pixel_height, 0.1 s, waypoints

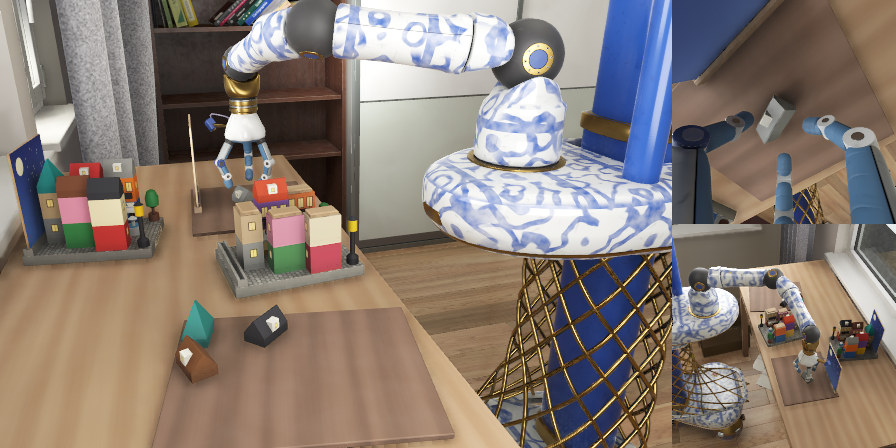R -199 387 1250, 0 100 -1, 82 0 58, 57, tips 0 -45 146, 28 16 146, -28 16 147. Base. Camera 447, 0 37 93, 100 1 0

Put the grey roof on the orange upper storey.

R247181052500500500501t500500500i500500500m499500500 B500500500
